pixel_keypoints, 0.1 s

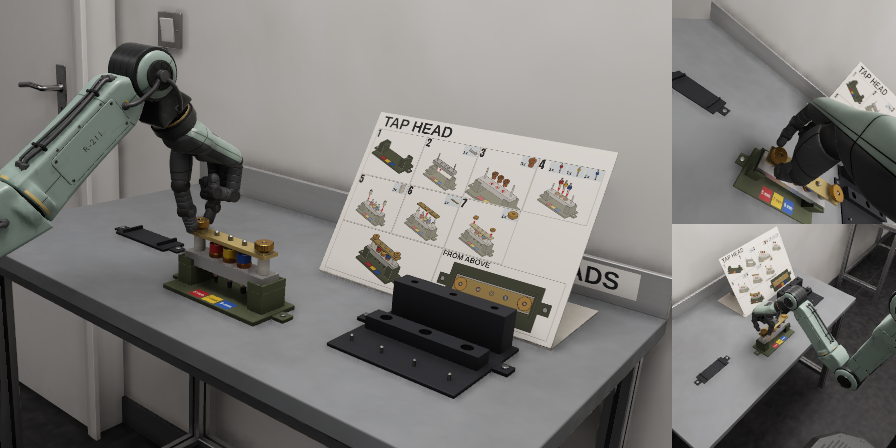R -210 -12 1155, -7 95 30, 63 -19 75, 16, tips 12 31 149, 27 77 150, 9 54 84, -14 50 74. Camera 453, 6 -95 -29

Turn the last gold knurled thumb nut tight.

R367374500360489504372485496t487509500i512492500m500500499r500500500
